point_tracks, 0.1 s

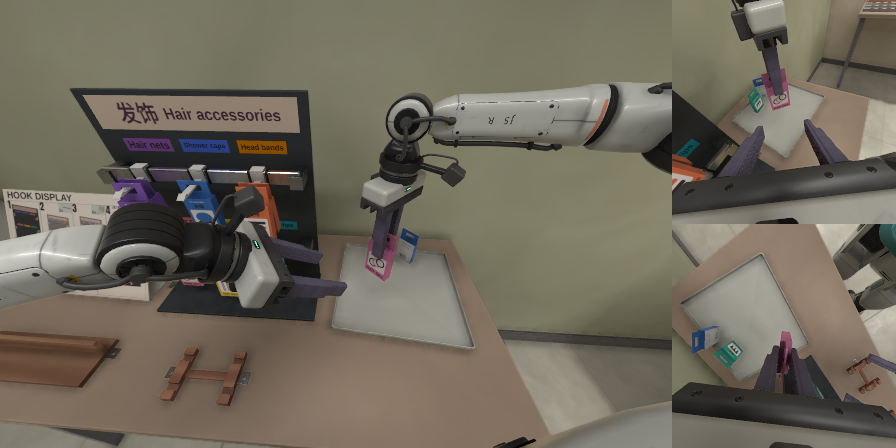R 99 53 481, -4 81 58, -72 38 -58, 19. L -18 86 405, 65 26 71, 52 53 -67, 74. Base. Head -18 38. Camera 577, 0 -79 -62
0: (391.4, 199.0, 0.411)
1: (386.4, 243.9, 0.492)
2: (375.4, 252.0, 0.469)
10: (267.2, 261.4, 0.320)
11: (338.6, 289.7, 0.373)
12: (313.2, 254.7, 0.436)
base: (0.000, 0.000, 0.000)
head: (-0.314, 0.664)

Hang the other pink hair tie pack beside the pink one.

0: (371.0, 207.0, 0.383)
1: (368.0, 254.8, 0.461)
2: (355.3, 261.1, 0.444)
10: (267.1, 261.3, 0.320)
11: (338.4, 289.6, 0.373)
12: (312.9, 254.6, 0.436)
